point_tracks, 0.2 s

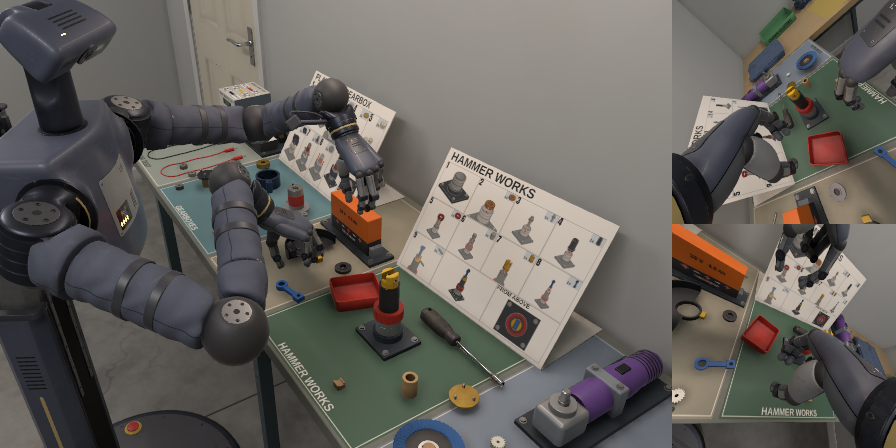R -83 71 1179, 2 85 53, 97 -14 19, 36, tips 15 22 124, 23 72 125, 6 72 125, -10 40 66, -21 39 60. L 42 -45 1238, 4 85 52, -54 -42 73, 38, tips 15 -21 124, 24 -73 125, 6 -73 125, -10 -40 66, -22 -39 59. Base. Camera 836, -2 -85 -53
0: (289.0, 206.3, 1.116)
1: (278.6, 261.2, 1.174)
2: (306.5, 257.0, 1.184)
3: (0.015, 0.022, 0.124)
4: (0.023, 0.072, 0.125)
5: (0.006, 0.072, 0.125)
6: (-0.010, 0.040, 0.066)
7: (-0.021, 0.039, 0.060)
10: (353.8, 147.7, 1.175)
11: (347.6, 195.6, 1.259)
12: (363.4, 206.6, 1.216)
13: (0.015, -0.021, 0.124)
14: (0.024, -0.073, 0.125)
15: (0.006, -0.073, 0.125)
16: (-0.010, -0.040, 0.066)
17: (-0.022, -0.039, 0.059)
base: (0.000, 0.000, 0.000)

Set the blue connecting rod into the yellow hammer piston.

0: (281.3, 195.9, 1.163)
1: (271.7, 249.6, 1.220)
2: (298.5, 244.8, 1.233)
3: (0.015, 0.021, 0.124)
5: (0.006, 0.073, 0.125)
7: (-0.021, 0.040, 0.060)
10: (345.8, 140.2, 1.216)
11: (340.0, 187.0, 1.300)
12: (355.0, 197.5, 1.258)
14: (0.024, -0.074, 0.125)
17: (-0.021, -0.039, 0.059)
